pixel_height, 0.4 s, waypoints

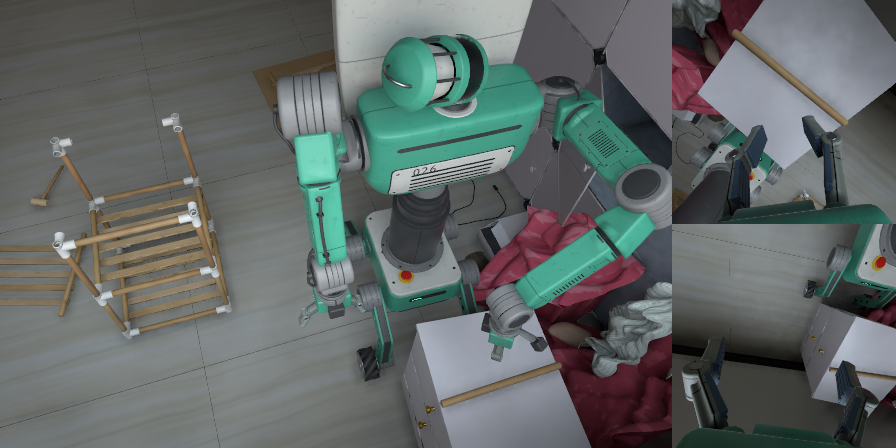R -7 1173 530, 0 100 0, 97 0 26, 116. L 390 1274 499, 15 99 0, -38 5 -92, 46. Base. Camera 1449, 0 83 55, 100 0 0

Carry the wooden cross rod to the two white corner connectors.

R331315276500500500500 L505362118496447492500
